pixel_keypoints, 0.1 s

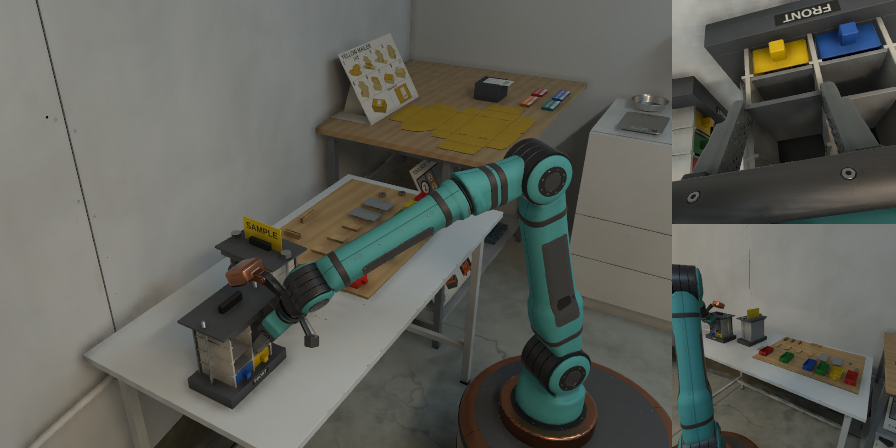R -159 259 1469, -46 57 68, -54 43 -73, 58. Base. Camera 1045, -2 -88 -48

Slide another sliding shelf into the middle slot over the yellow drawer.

R452628500442650504418683497 B500500500
